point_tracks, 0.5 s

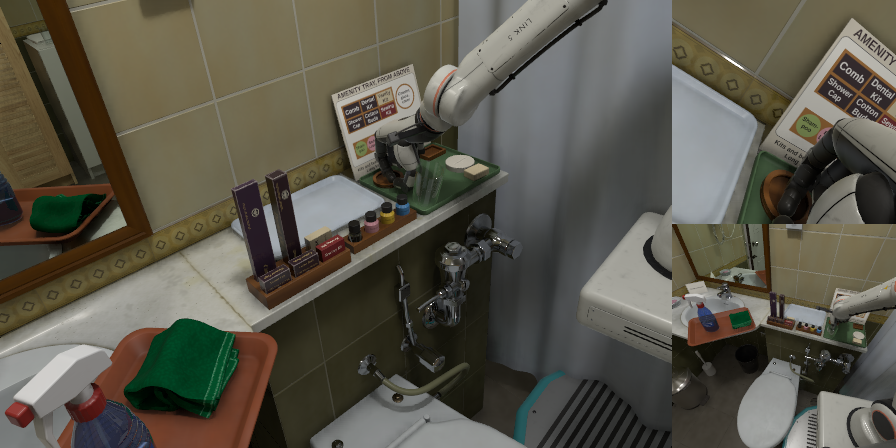R 131 -85 1138, 6 77 64, -48 -54 69, 0, tips 25 54 154, 26 77 157, 10 64 90, -14 61 80, -31 60 72. Base. Camera 577, -12 -83 -55
0: (396.3, 135.4, 1.062)
1: (397.9, 186.0, 1.131)
2: (392.7, 181.5, 1.145)
3: (0.025, 0.054, 0.154)
4: (0.026, 0.077, 0.157)
5: (0.010, 0.064, 0.090)
6: (-0.014, 0.061, 0.080)
7: (-0.031, 0.060, 0.072)
base: (0.000, 0.000, 0.000)

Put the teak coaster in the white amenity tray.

0: (374.2, 125.5, 1.023)
1: (377.0, 178.6, 1.092)
2: (371.2, 174.1, 1.106)
3: (0.026, 0.061, 0.151)
4: (0.027, 0.070, 0.153)
6: (-0.014, 0.061, 0.079)
